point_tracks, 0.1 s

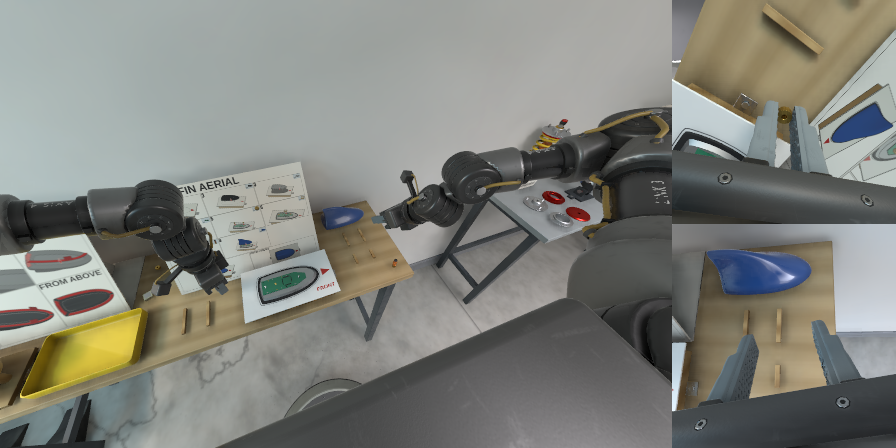R 141 -24 664, -35 7 94, 86 -39 35, 50. L -306 167 596, 0 66 75, -66 -56 50, 13. Base. Camera 628, 0 -66 -75
0: (409.2, 210.1, 0.552)
1: (373.2, 219.4, 0.652)
2: (391.6, 210.6, 0.677)
10: (200.0, 261.6, 0.506)
11: (217.7, 281.5, 0.604)
12: (222.7, 290.1, 0.588)
base: (0.000, 0.000, 0.000)

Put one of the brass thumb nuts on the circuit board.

0: (409.2, 210.2, 0.552)
1: (373.2, 219.5, 0.653)
2: (391.6, 210.7, 0.677)
10: (224.4, 258.7, 0.507)
11: (237.4, 280.4, 0.602)
12: (245.0, 286.0, 0.592)
